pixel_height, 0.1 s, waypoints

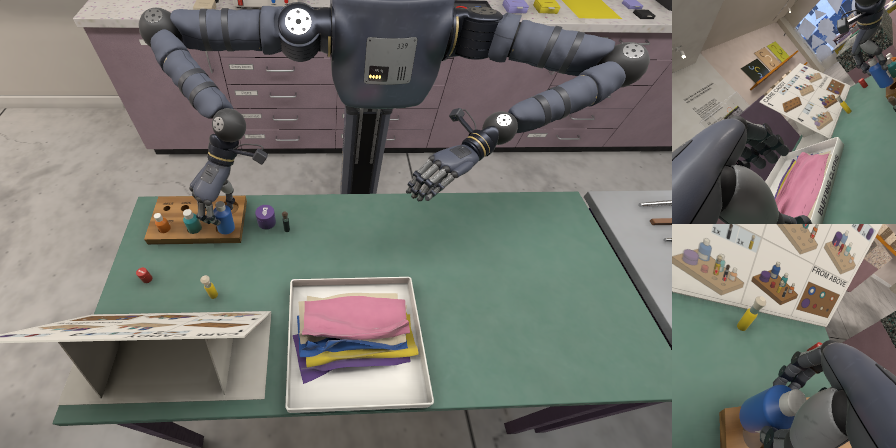R -268 713 557, 0 100 0, -54 0 -84, 37, tips 16 19 125, 24 71 125, 6 71 125, -10 43 56, -22 42 51. L 219 621 561, -44 84 -32, 71 54 45, 65, tips 15 -7 124, 21 -87 126, 4 -87 125, -12 -88 121, -27 -89 109. Base. Camera 826, 2 80 59, 100 -3 0

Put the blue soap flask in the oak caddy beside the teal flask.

R219210108500515500486t502518497i499489497m500492497r500500500l500500500 L421190205500499500501t500500500i500500500m500500500r500500500l500499500 B500500500
